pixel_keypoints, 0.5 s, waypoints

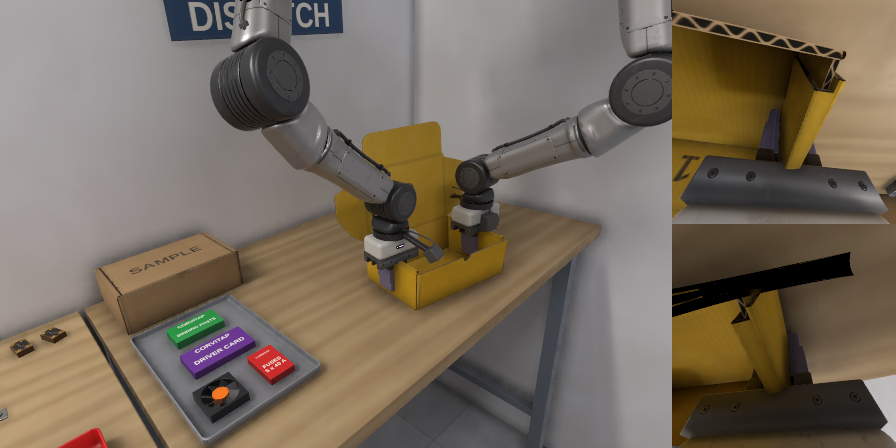R 311 53 949, 6 92 39, 86 -25 45, 14. L 113 113 842, 7 91 40, -85 26 -45, 14. Base. Camera 1321, -6 -92 -39

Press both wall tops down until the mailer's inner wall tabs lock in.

R639459501630536501640530501 L553500501548586501561578501 B500500500
